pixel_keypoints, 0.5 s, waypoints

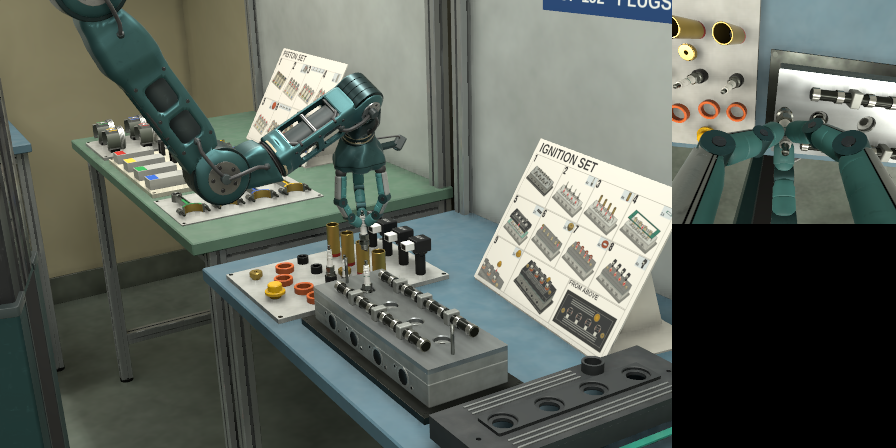R 48 -12 1678, 7 94 33, 8 33 -94, 4, tips 0 -9 152, 9 5 152, -10 6 152. Base. Camera 715, -6 -94 -33

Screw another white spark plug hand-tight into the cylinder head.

R546438430549538430552543432t500513493i482490488m519489487
